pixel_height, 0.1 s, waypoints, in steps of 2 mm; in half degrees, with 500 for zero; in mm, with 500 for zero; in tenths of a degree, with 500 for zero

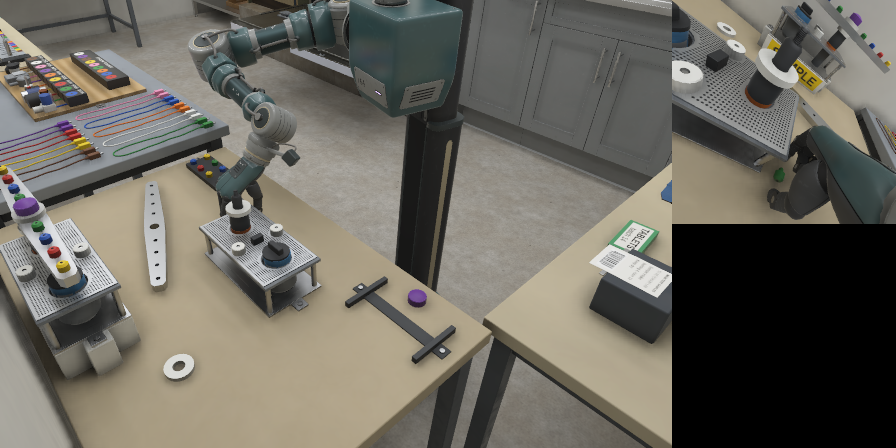R -208 642 864, 1 100 1, -83 1 -55, 26, tips 15 18 124, 15 75 125, 6 44 74, -10 40 66, -22 39 60. Base. Camera 1458, -1 60 80, 100 1 0

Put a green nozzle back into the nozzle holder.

R242220407500501500492t500505500i500494500m500500499r500500499l500500499 B500500500
